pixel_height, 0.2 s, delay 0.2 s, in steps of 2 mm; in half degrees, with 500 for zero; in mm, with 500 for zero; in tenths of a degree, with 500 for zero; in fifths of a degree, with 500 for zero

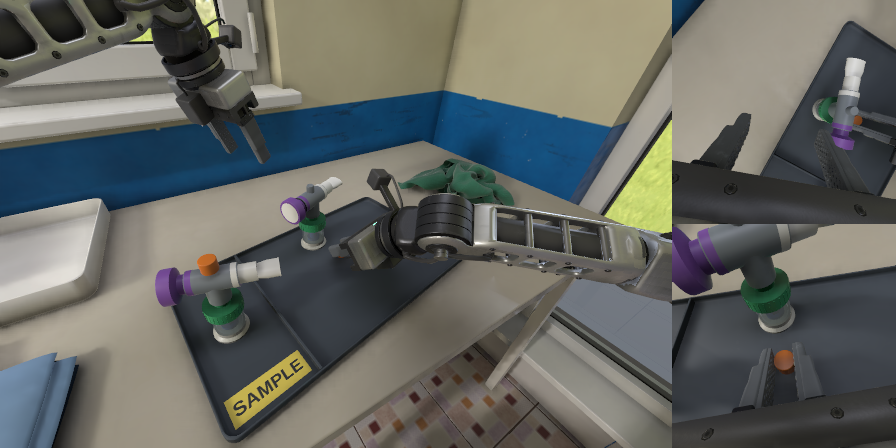R 10 325 377, -57 63 53, 69 0 73, 20. L -150 167 440, 20 93 30, 83 0 -55, 68. Base. Head -15 36. Camera 1116, 0 59 81, 100 0 0

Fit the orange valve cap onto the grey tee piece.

R341211433500500500480 L244148475 B500500500
